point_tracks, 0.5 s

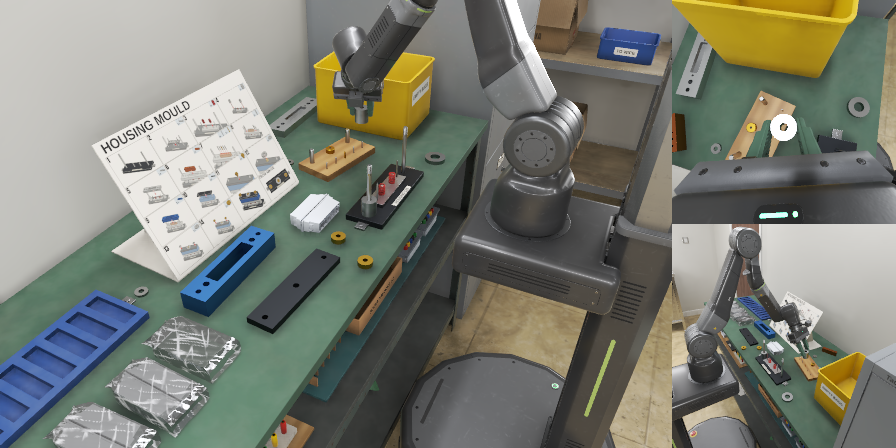R 63 -278 1425, 12 38 92, 98 10 -17, 33. Base. Camera 761, -2 -81 -59
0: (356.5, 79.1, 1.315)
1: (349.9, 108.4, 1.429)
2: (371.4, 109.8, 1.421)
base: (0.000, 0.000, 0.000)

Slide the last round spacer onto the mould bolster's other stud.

0: (391.3, 72.8, 1.264)
1: (396.6, 104.3, 1.373)
2: (404.5, 105.8, 1.365)
